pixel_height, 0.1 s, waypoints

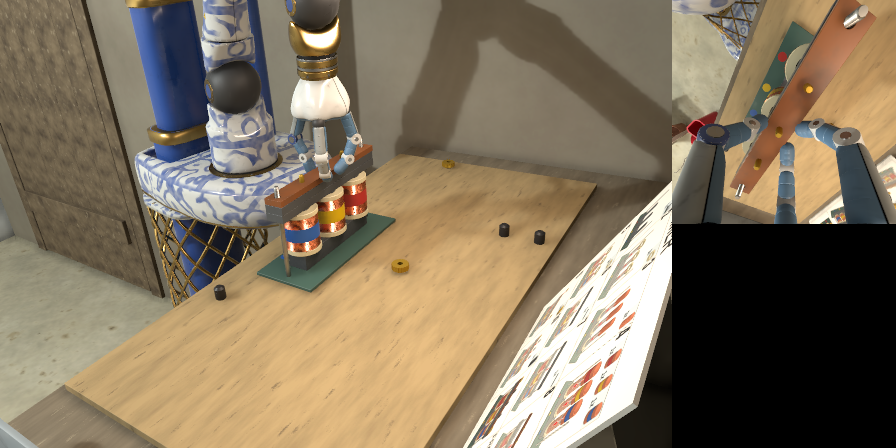R -46 337 846, -2 100 4, 82 4 -57, 32, tips 0 -29 147, 16 14 145, -16 14 144. Base. Camera 498, -4 46 89, 100 9 0

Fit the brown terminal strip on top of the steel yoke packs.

R325168161500500500485t500510497i498495499m502495499 B500500500
